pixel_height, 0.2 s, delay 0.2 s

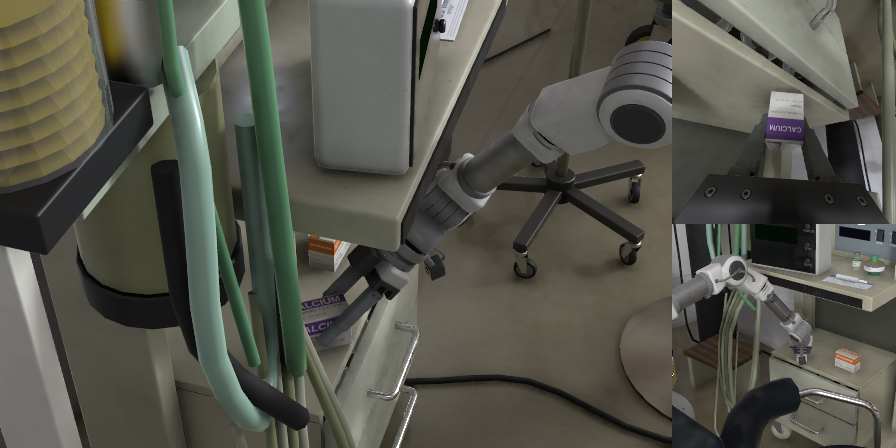R -42 1029 1025, -68 71 -21, 30 0 -95, 39. Camera 1058, -1 64 77, 100 2 0

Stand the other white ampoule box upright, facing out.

R320324029500500500519
